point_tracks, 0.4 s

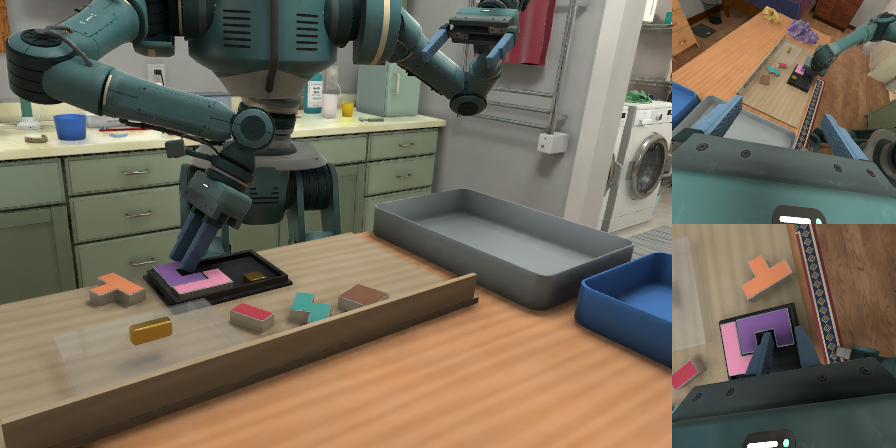R -218 49 777, -47 88 -2, -58 -29 76, 31. L 209 -286 921, -57 69 -45, -78 -26 57, 110. Base. Camera 355, 5 -94 -33
0: (223.2, 183.4, 0.780)
1: (189.9, 263.1, 0.758)
2: (177.0, 250.9, 0.797)
10: (488.9, 18.6, 0.975)
11: (424.7, 52.0, 0.958)
12: (494.0, 58.5, 0.884)
base: (0.000, 0.000, 0.000)

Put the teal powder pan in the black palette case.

0: (225.3, 168.9, 0.772)
1: (192.7, 249.3, 0.750)
2: (178.6, 237.9, 0.788)
